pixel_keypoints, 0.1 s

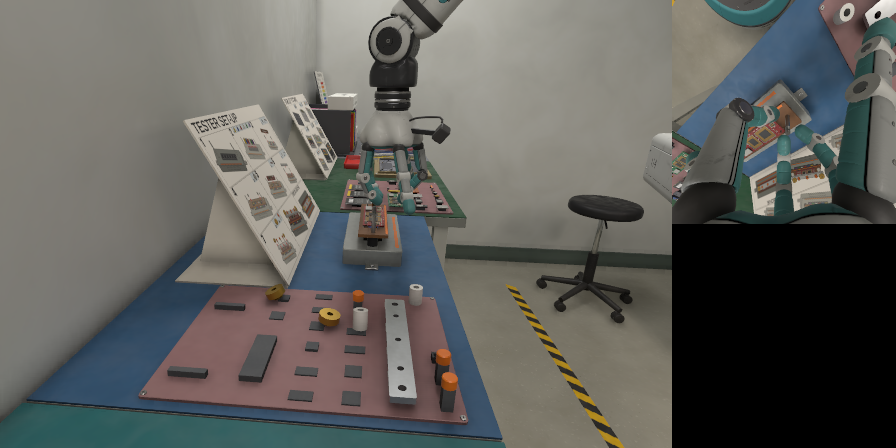R 94 -50 754, 0 95 32, -99 -5 15, 29, tips 0 -22 145, 109 -36 132, 13 18 146, -13 18 146, -112 -36 130. Camera 322, 2 -95 -32

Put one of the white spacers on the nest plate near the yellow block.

R566361420575473423549470425t500503499i499500500m498498499r502497499l503501503
